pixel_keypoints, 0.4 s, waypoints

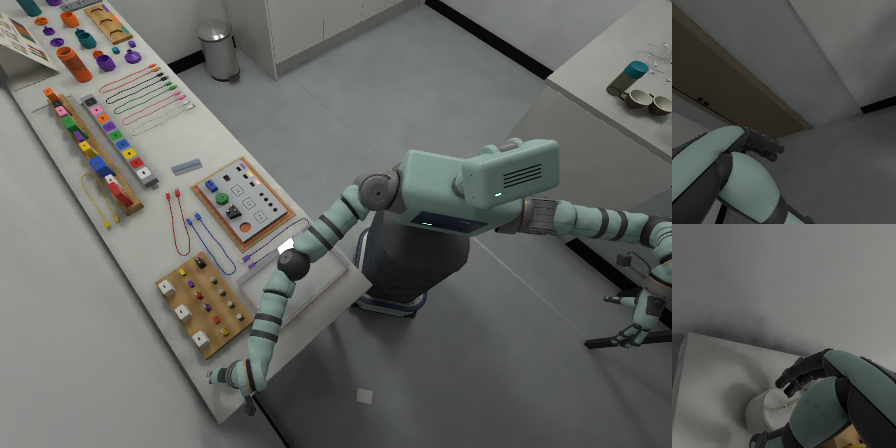R -305 437 871, -6 44 90, -100 -7 -3, 49, tips 13 8 105, 20 69 105, 5 69 106. L 655 227 727, -6 44 90, 18 -88 44, 81, tips 13 10 103, 18 -89 104, 3 -90 105. Base. Camera 1019, 6 -44 -90

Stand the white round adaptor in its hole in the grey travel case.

R380728502402729501382727502t500506500i500492500m500491500 L825628500 B500500500
